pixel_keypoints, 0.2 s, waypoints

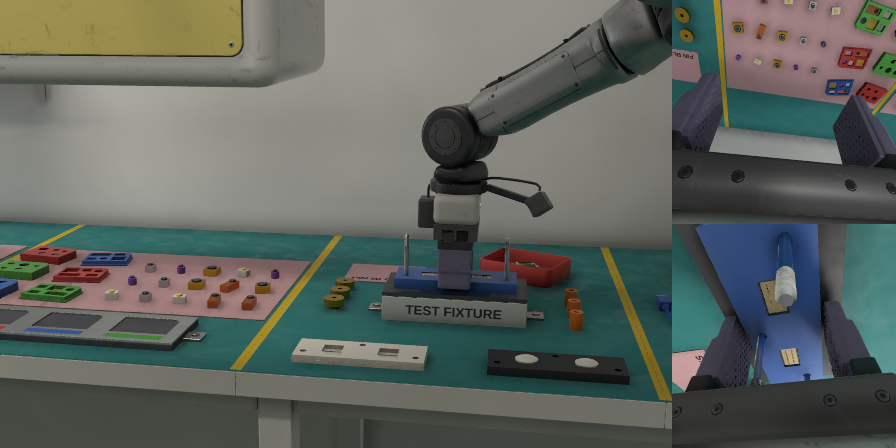R 151 59 1151, 0 98 22, -18 22 -96, 61. L -195 -186 1148, 0 98 22, -98 -4 18, 94. Base. Camera 369, 0 -97 -22

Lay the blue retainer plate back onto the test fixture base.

R621429500620555502616583498 L341137500 B500500500
